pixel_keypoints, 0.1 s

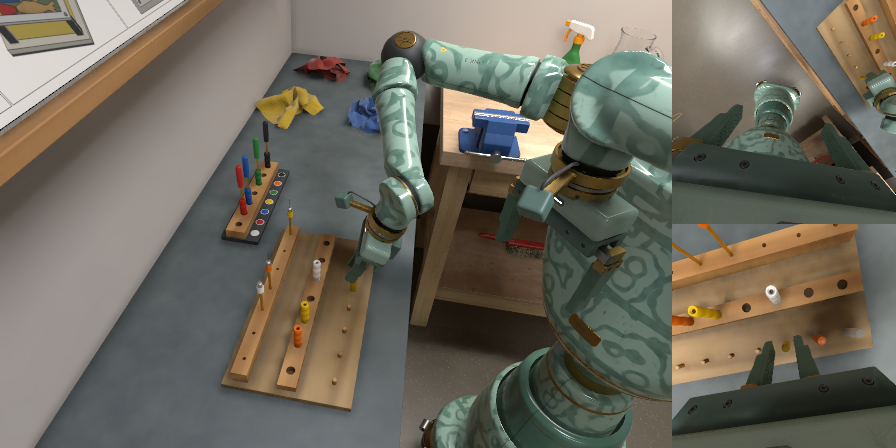R 34 88 888, -38 64 66, 18 -65 74, 28. L 240 48 544, -4 74 67, -41 -62 67, 110. Base. Camera 1587, 4 -74 -67

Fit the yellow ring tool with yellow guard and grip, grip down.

R543515511 L741438500
